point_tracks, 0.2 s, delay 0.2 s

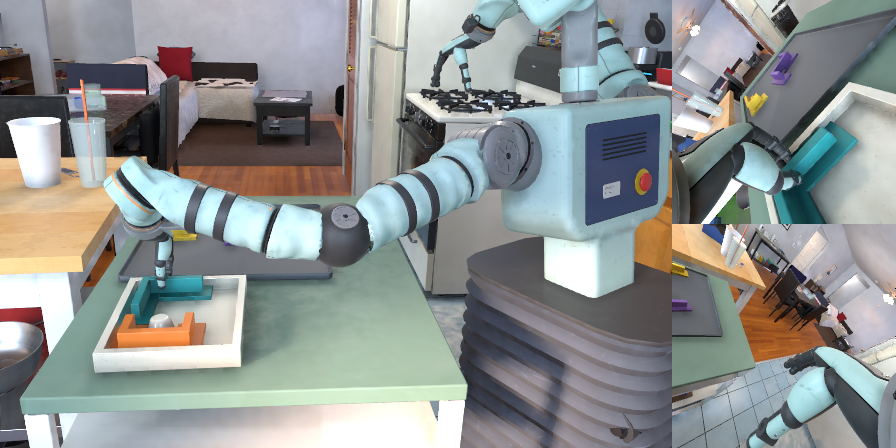R 246 -298 1281, -2 94 34, -57 -29 77, 81, tips 13 -10 103, 18 89 104, 3 90 105. L -284 89 977, -6 95 30, 12 30 -95, 9, tips 14 -27 105, 18 -49 106, 4 -49 106. Base. Camera 1345, 2 -94 -34
0: (454.9, 24.9, 1.240)
1: (467.4, 86.6, 1.242)
2: (433.7, 81.4, 1.319)
3: (0.013, -0.010, 0.103)
4: (0.018, 0.089, 0.104)
5: (0.003, 0.090, 0.105)
10: (159.3, 207.1, 0.942)
11: (160.1, 281.2, 0.963)
12: (162.8, 274.3, 0.991)
13: (0.014, -0.027, 0.105)
14: (0.018, -0.049, 0.106)
15: (0.004, -0.049, 0.106)
base: (0.000, 0.000, 0.000)

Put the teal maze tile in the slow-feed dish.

0: (454.7, 25.0, 1.240)
1: (467.2, 86.6, 1.242)
2: (433.5, 81.4, 1.320)
10: (159.0, 207.4, 0.942)
11: (159.4, 282.7, 0.959)
12: (163.1, 273.5, 0.996)
13: (0.014, -0.021, 0.105)
14: (0.018, -0.054, 0.106)
15: (0.004, -0.055, 0.105)
